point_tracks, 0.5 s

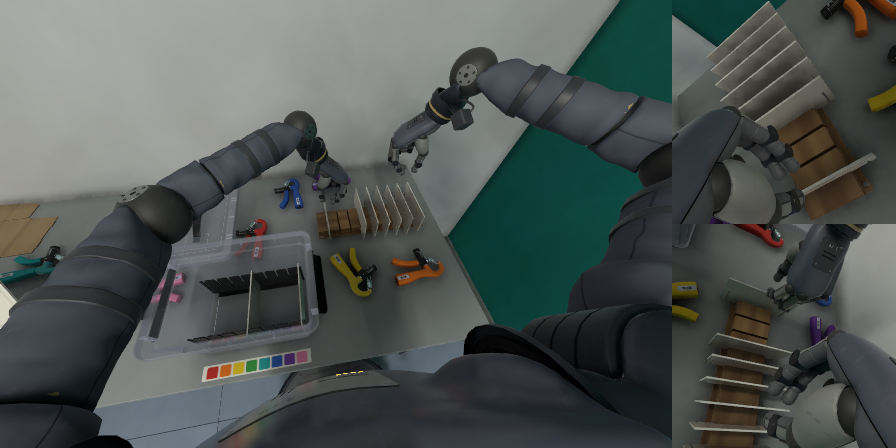R 184 -142 570, 24 59 77, -94 -5 33, 13, tips 15 33 124, 24 61 126, 6 61 125, -10 40 66, -21 39 59. L -22 -75 656, -24 61 75, -95 1 -31, 14, tips 15 -32 125, 23 -61 125, 6 -62 125, -10 -40 66, -21 -39 59. Base. Camera 622, 0 -59 -81
0: (408.0, 122.8, 0.477)
1: (414.3, 166.8, 0.564)
2: (400.6, 167.3, 0.575)
3: (0.015, 0.033, 0.124)
4: (0.024, 0.061, 0.126)
5: (0.006, 0.061, 0.125)
6: (-0.010, 0.040, 0.066)
7: (-0.021, 0.039, 0.059)
10: (337.5, 164.3, 0.565)
11: (321.8, 197.3, 0.650)
12: (332.9, 197.7, 0.661)
13: (0.015, -0.032, 0.125)
14: (0.023, -0.061, 0.125)
15: (0.006, -0.062, 0.125)
16: (-0.010, -0.040, 0.066)
17: (-0.021, -0.039, 0.059)
base: (0.000, 0.000, 0.000)

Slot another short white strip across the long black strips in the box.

0: (408.1, 122.8, 0.477)
1: (414.3, 166.8, 0.564)
2: (400.6, 167.3, 0.575)
3: (0.016, 0.034, 0.125)
6: (-0.010, 0.041, 0.066)
7: (-0.021, 0.039, 0.060)
10: (337.8, 167.9, 0.572)
11: (322.2, 199.6, 0.659)
12: (333.2, 200.2, 0.668)
13: (0.015, -0.031, 0.125)
17: (-0.021, -0.039, 0.060)
